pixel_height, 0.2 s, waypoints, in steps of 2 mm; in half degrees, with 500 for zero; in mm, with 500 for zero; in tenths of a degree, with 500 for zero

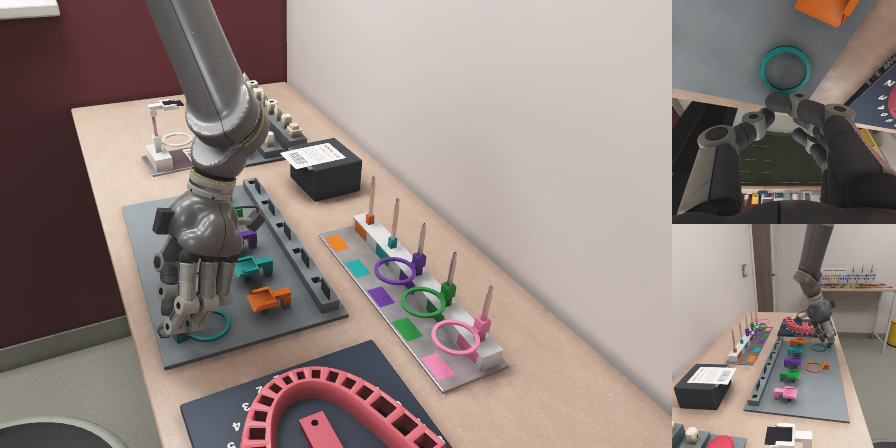R -195 543 577, -26 92 -28, 65 -5 -76, 24, tips 0 -25 176, 30 -12 158, 0 23 178, -30 24 178. Base. Camera 1463, 2 56 83, 100 -4 0

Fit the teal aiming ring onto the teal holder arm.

R180322448500500499499t500500500i500499500m500500500r500500500 B500500500
